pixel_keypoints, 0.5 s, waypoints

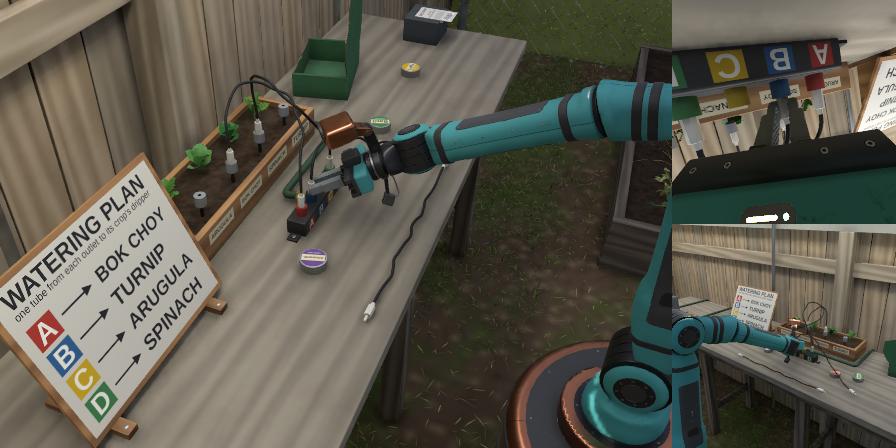R -43 -79 1443, -92 32 23, 2 63 -77, 13. Camera 1778, 0 -77 -64

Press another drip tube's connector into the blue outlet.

R531417502478442500478451507
